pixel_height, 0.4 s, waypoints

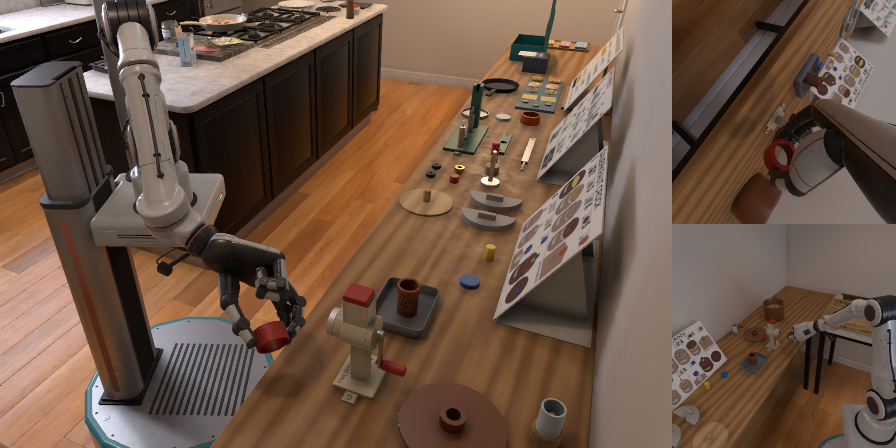R -117 670 709, 37 44 -82, 80 30 52, 50, tips 22 28 177, 34 100 178, 9 100 178, -14 61 80, -31 59 73. Base. Camera 789, 0 53 85, 100 0 0

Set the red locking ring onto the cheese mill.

R287320123464464509486t503535491i498481496m499484495r500500500l501499501
